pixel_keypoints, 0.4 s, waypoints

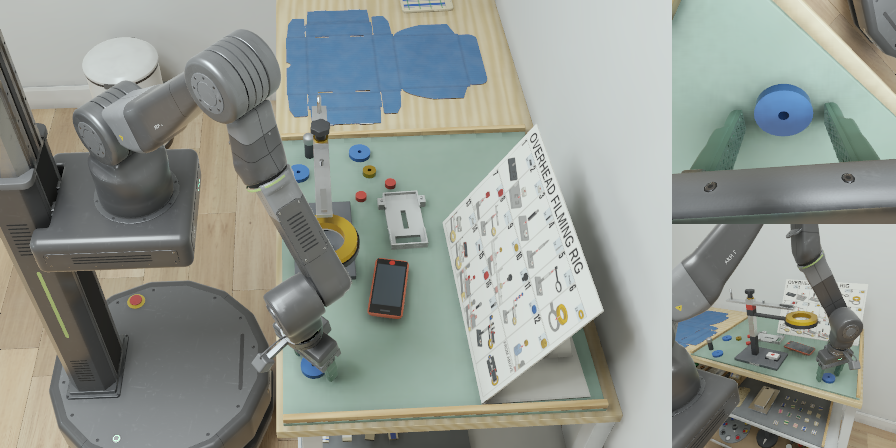R -36 246 1464, 14 53 83, -74 -50 44, 68. Base. Camera 1285, -1 -66 -75

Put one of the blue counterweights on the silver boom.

R467661499490716505467689495 B500500500
